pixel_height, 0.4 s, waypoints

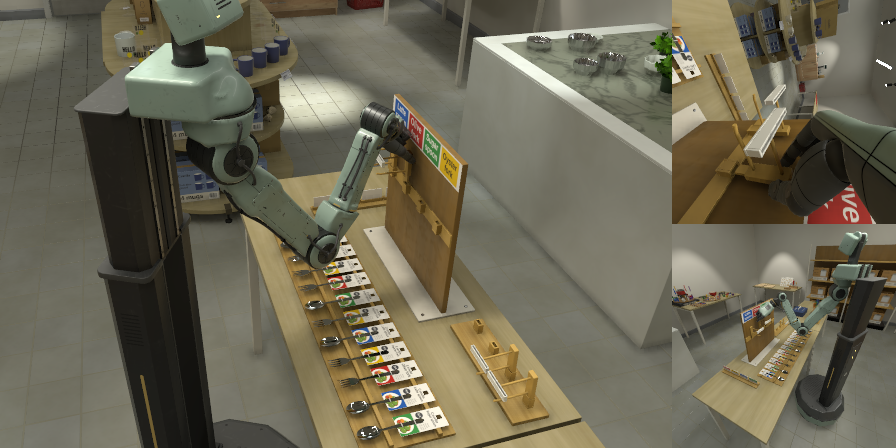R 216 840 1615, 65 73 21, -28 -2 96, 8, tips 20 36 148, 21 73 150, 8 54 76, -14 52 67. Base. Camera 1201, 1 55 83, 100 -2 0

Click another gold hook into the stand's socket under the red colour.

R407156354501500501492t507542481i509456477m500500500r500500500 B500500500
